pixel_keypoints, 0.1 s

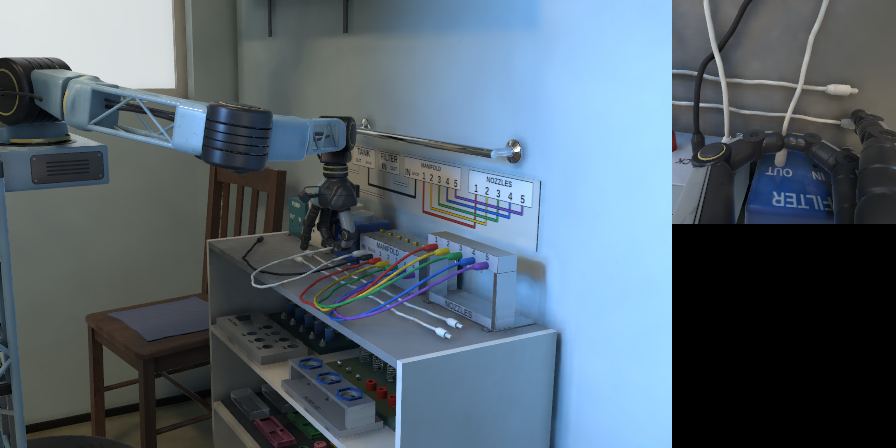R -1 61 1878, 0 98 21, -55 -18 82, 0, tips 0 -11 158, 30 95 176, 0 7 160, -30 94 176. Camera 491, 0 -98 -21

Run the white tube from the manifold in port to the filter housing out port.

R502461502504535502499533502t500518488i500500500m500471478r500500500
